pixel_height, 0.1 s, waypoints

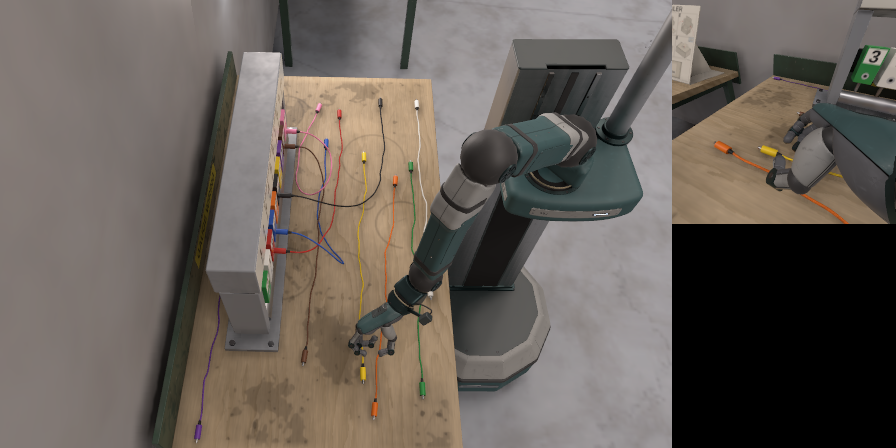R 85 1293 462, -1 81 -59, -100 -1 1, 13, tips 17 27 107, 17 67 108, 6 44 74. Base. Camera 1340, 0 84 54, 100 0 0

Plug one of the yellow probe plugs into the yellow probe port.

R371356047500500500501t500499500i500501500m500500499 B501500500
